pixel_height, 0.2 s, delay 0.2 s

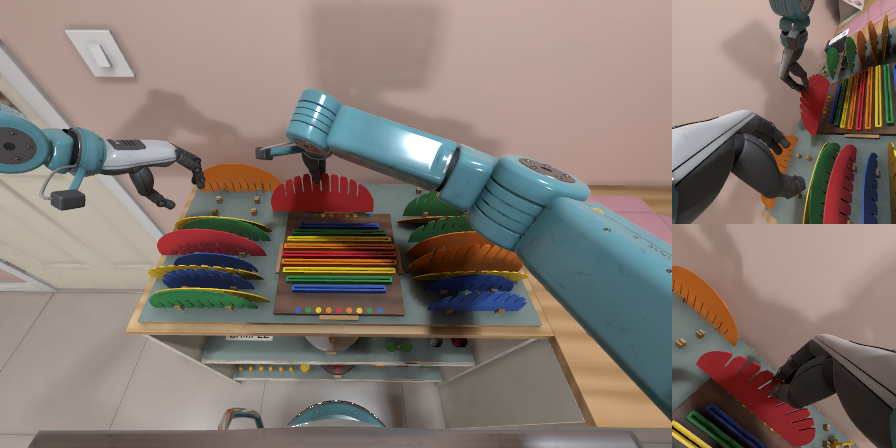R -42 407 452, 1 100 1, 0 -1 100, 0, tips 15 39 124, 21 52 125, 4 52 125. L -283 359 355, 9 99 11, -65 14 -75, 47, tips 15 -16 124, 21 -78 125, 4 -78 125. Base. Head 0 52. Camera 574, 0 79 61, 100 0 0

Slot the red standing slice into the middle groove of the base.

R329206163504499498500t501509497i499494498m500497498 L182191215500500500501t500500500i500500500m500500500 E499500
